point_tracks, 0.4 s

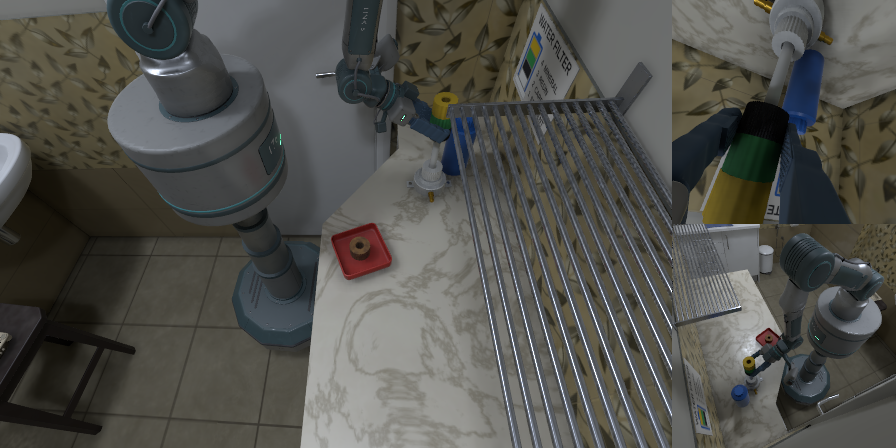R 253 -261 847, 87 21 45, -9 -82 56, 52. Camera 798, -10 -56 -83
0: (398.4, 101.0, 0.793)
1: (439.8, 128.4, 0.827)
2: (432.2, 109.7, 0.867)

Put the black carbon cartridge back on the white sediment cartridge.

0: (397.3, 116.2, 0.828)
1: (436.5, 140.6, 0.865)
2: (430.4, 124.5, 0.900)
